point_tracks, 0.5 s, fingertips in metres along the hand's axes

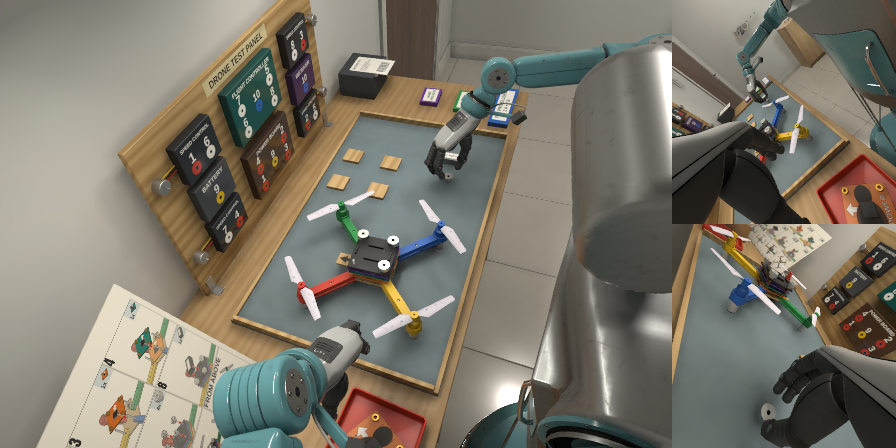R 260 -128 1043, 12 65 75, -92 35 -16, 31, tips 15 24 125, 24 70 125, 6 70 125. L 12 213 607, 11 65 75, -40 72 -57, 96, tips 15 12 123, 21 -104 125, 4 -106 125. Base. Camera 778, -11 -65 -75
0: (452.4, 124.8, 0.953)
1: (458.1, 163.7, 1.047)
2: (438.4, 171.1, 1.039)
3 thumb: (0.015, 0.024, 0.125)
4 index: (0.024, 0.070, 0.125)
5 middle: (0.006, 0.070, 0.125)
10: (334.1, 341.2, 0.517)
11: (326.4, 424.6, 0.574)
12: (360.1, 344.4, 0.640)
13 thumb: (0.015, 0.012, 0.123)
14 index: (0.021, -0.104, 0.125)
15 middle: (0.004, -0.106, 0.125)
base: (0.000, 0.000, 0.000)

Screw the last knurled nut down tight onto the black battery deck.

0: (452.2, 133.1, 0.969)
1: (456.9, 170.8, 1.063)
2: (439.0, 177.5, 1.056)
3 thumb: (0.015, 0.025, 0.124)
4 index: (0.023, 0.067, 0.125)
5 middle: (0.006, 0.068, 0.126)
10: (334.0, 341.0, 0.518)
11: (326.4, 424.4, 0.575)
12: (360.0, 344.3, 0.640)
14 index: (0.021, -0.105, 0.124)
15 middle: (0.004, -0.105, 0.125)
